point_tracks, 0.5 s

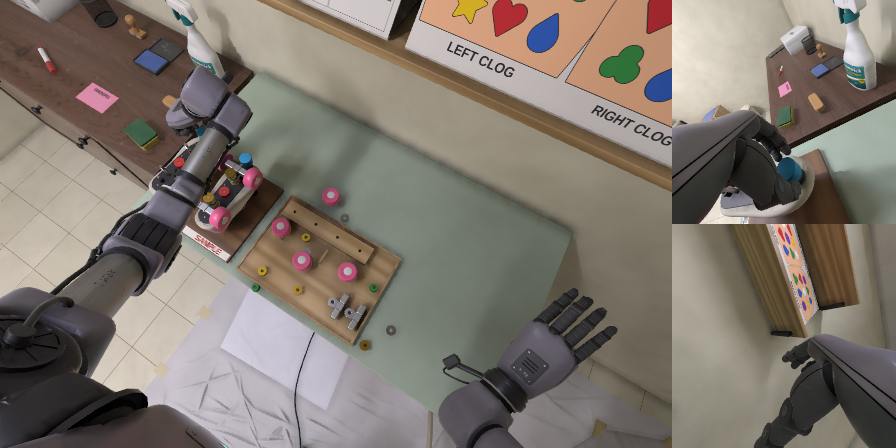R 368 165 547, 82 -18 54, 18 -82 -54, 96, tips 15 -12 123, 26 105 124, 5 106 125, -16 106 122, -40 102 103. L -343 -240 846, 2 35 94, 93 35 -15, 36, tips 15 -21 124, 23 -72 126, 5 -72 125, -11 -40 66, -27 -38 59. Base. Head 33 69. Camera 869, 0 -36 -93
0: (520.1, 351.0, 0.482)
1: (539.4, 344.5, 0.578)
2: (577.7, 298.3, 0.516)
3: (0.015, -0.012, 0.123)
4: (0.026, 0.105, 0.124)
5: (0.005, 0.106, 0.125)
6: (-0.016, 0.106, 0.122)
7: (-0.040, 0.102, 0.103)
10: (179.4, 95.9, 0.734)
11: (210.5, 132.5, 0.842)
12: (191.6, 125.9, 0.850)
13: (0.015, -0.021, 0.124)
14: (0.023, -0.072, 0.126)
15: (0.005, -0.072, 0.125)
16: (-0.011, -0.040, 0.066)
17: (-0.027, -0.038, 0.059)
base: (0.000, 0.000, 0.000)
head: (0.575, 1.201)

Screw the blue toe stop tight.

0: (520.3, 351.0, 0.482)
1: (539.4, 344.4, 0.579)
2: (577.7, 298.2, 0.516)
10: (180.6, 97.3, 0.737)
11: (212.0, 128.5, 0.851)
12: (190.2, 132.7, 0.846)
14: (0.022, -0.072, 0.126)
15: (0.005, -0.071, 0.125)
16: (-0.012, -0.040, 0.065)
head: (0.572, 1.200)
